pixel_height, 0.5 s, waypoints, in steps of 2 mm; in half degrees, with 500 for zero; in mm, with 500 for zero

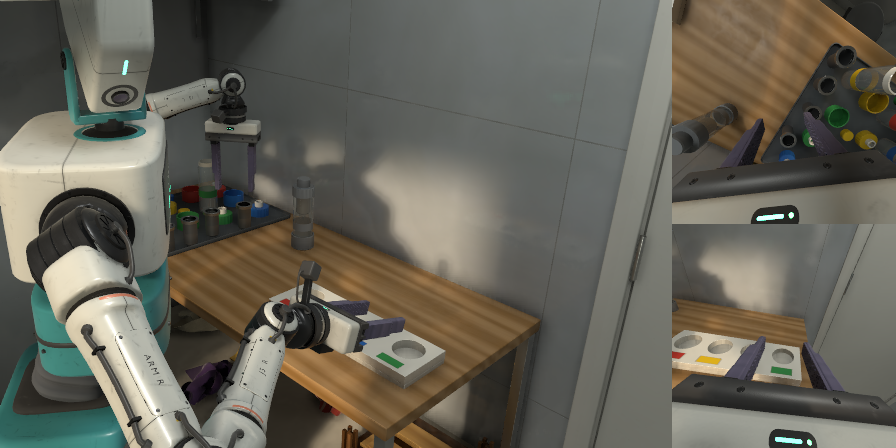R 95 567 959, 66 31 69, 73 0 -69, 68. L -238 541 1542, 0 100 0, -99 0 11, 74. Camera 1547, 1 38 92, 100 -4 0

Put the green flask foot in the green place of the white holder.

R379315490 L186198469501454500500
